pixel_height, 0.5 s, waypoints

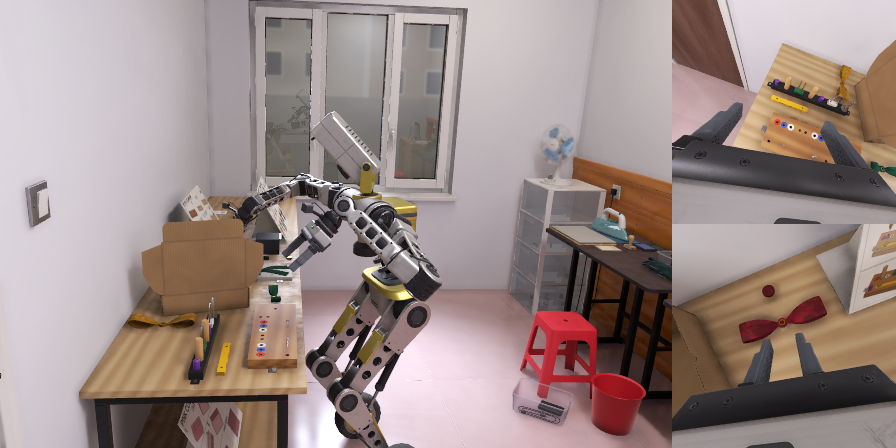R -450 664 2107, -62 79 6, 8 -1 100, 33. L -112 485 1405, -71 68 -18, -24 1 97, 110. Base. Camera 800, 1 26 97, 100 -3 0

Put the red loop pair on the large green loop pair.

R206250105501569504500 L289259316 B500500500
